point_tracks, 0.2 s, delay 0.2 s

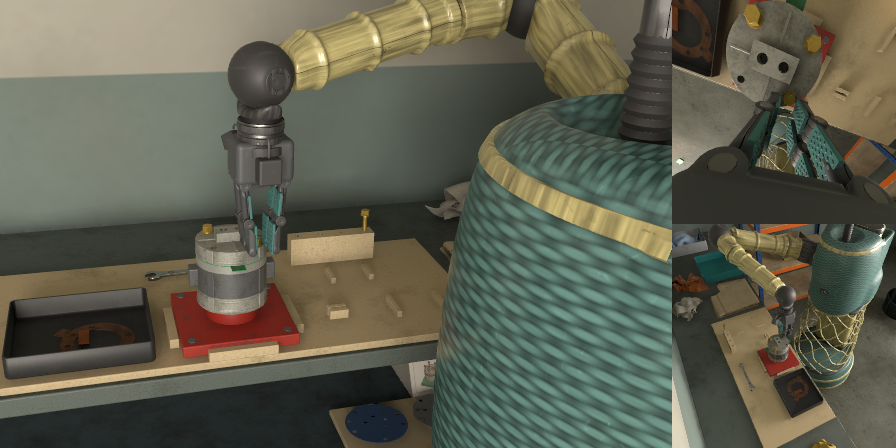R -108 19 1154, -4 92 38, 93 -10 35, 19. Base. Camera 642, 3 -92 -38
0: (259.6, 155.1, 1.108)
1: (245.4, 237.7, 1.147)
2: (272.1, 234.7, 1.160)
base: (0.000, 0.000, 0.000)

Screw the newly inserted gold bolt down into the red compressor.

0: (262.7, 155.2, 1.110)
1: (253.3, 238.0, 1.148)
2: (270.2, 234.3, 1.163)
